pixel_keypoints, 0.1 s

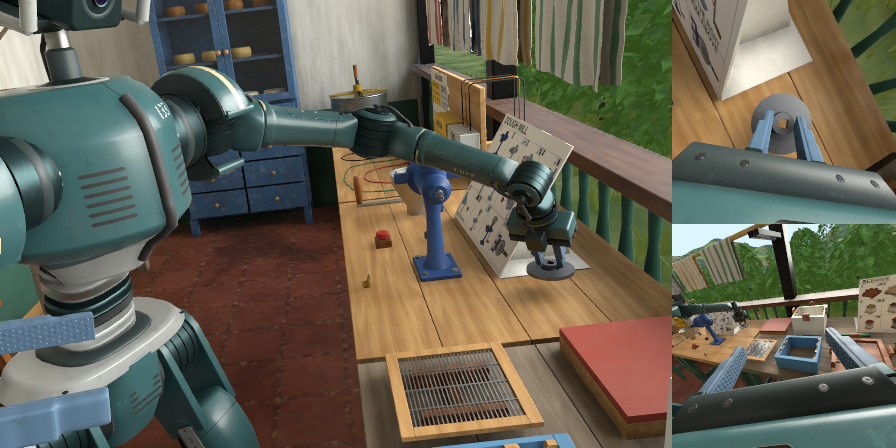R -171 94 410, 90 -10 41, 43 25 -87, 110. L 410 67 1165, 39 65 65, 80 10 -59, 29. Base. Camera 560, -11 -94 -33

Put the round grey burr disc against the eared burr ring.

R092765500 L700484498721547501702544495 B500500500
